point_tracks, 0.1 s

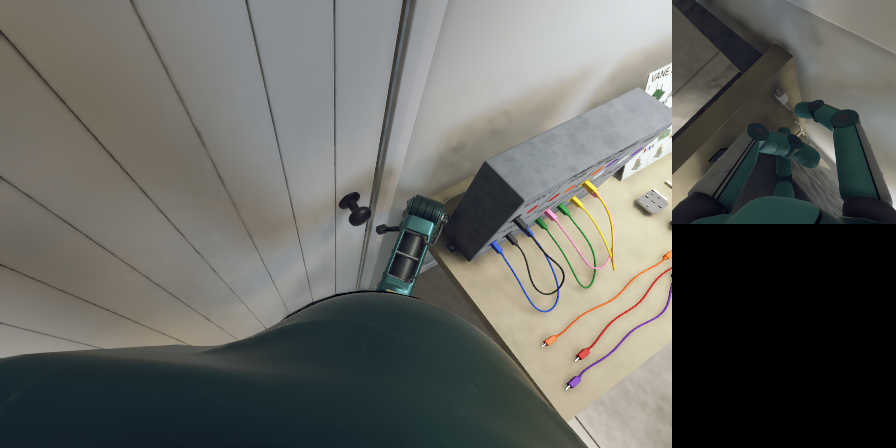R 242 -24 867, 40 -28 87, 32 -85 -42, 35, tips 0 29 107, 20 12 152, -21 12 153. Base. Head 18 61. Camera 1634, 0 -49 -87
0: (417.4, 227.2, 0.763)
1: (421.0, 222.9, 0.879)
2: (429.8, 205.3, 0.856)
3: (0.000, 0.029, 0.107)
4: (0.020, 0.012, 0.152)
5: (-0.021, 0.012, 0.153)
base: (0.000, 0.000, 0.000)
head: (0.321, 1.057)

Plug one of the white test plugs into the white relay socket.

0: (418.2, 219.7, 0.770)
1: (420.9, 217.3, 0.887)
2: (429.6, 199.7, 0.866)
3: (0.000, 0.030, 0.106)
5: (-0.020, 0.012, 0.152)
base: (0.000, 0.000, 0.001)
head: (0.319, 1.056)
